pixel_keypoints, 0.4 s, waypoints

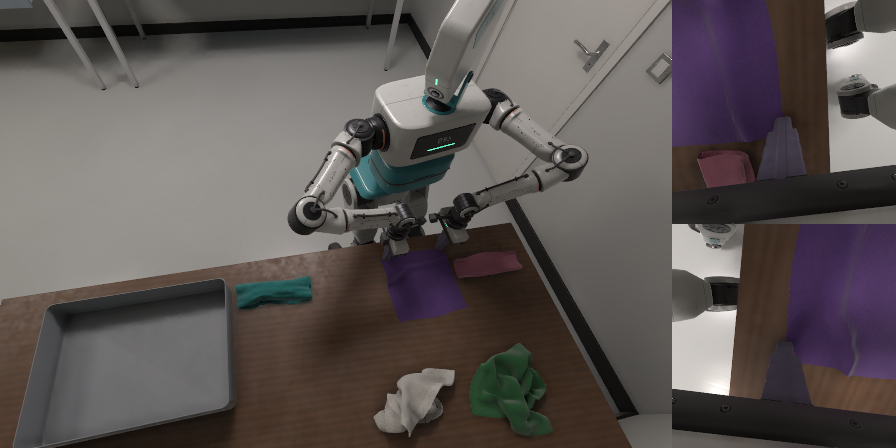R 183 119 1196, -6 55 84, 23 82 -52, 0. L 384 84 1231, -6 55 83, -23 -82 52, 0. Base. Camera 1888, 6 -51 -86

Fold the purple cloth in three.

R558520483549541487552552482 L615504485602527486604534486 B500500500
